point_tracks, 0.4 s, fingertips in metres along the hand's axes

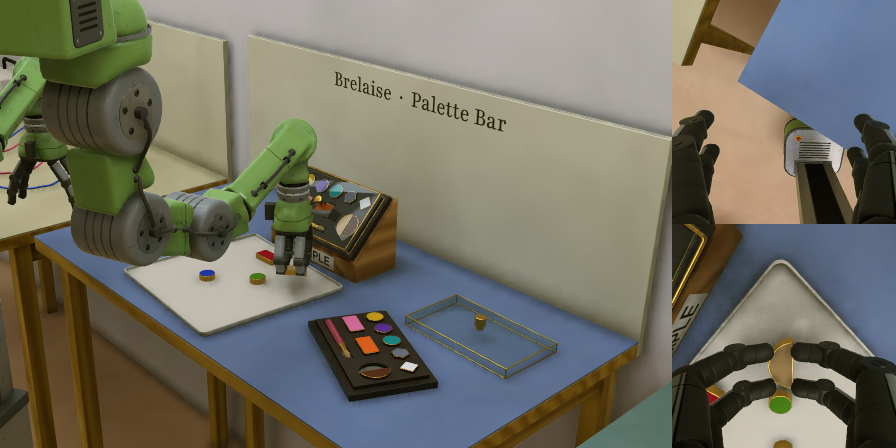R -79 88 1704, -1 92 39, -13 38 -91, 13, tips 19 -16 130, 18 14 130, -18 14 130, -18 -15 131. L -586 -50 1838, -1 92 38, 96 11 -25, 126, tips 18 74 147, 18 -74 147, -18 -74 147, -18 74 147. Base. Camera 772, 1 -92 -38
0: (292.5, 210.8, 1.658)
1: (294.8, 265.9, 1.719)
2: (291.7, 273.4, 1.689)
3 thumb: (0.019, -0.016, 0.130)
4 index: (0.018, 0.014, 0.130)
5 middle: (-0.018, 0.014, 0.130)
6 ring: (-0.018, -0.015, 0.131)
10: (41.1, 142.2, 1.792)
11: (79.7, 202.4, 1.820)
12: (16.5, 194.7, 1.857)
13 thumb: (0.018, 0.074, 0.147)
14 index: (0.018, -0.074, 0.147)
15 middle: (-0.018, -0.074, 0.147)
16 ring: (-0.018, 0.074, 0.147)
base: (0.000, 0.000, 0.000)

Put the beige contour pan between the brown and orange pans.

0: (312.3, 223.0, 1.571)
1: (312.2, 282.4, 1.626)
2: (311.7, 287.3, 1.607)
3 thumb: (0.018, -0.009, 0.126)
4 index: (0.018, 0.003, 0.124)
5 middle: (-0.018, 0.002, 0.124)
6 ring: (-0.018, -0.001, 0.123)
10: (40.8, 142.1, 1.791)
11: (79.5, 202.3, 1.819)
12: (16.3, 194.6, 1.855)
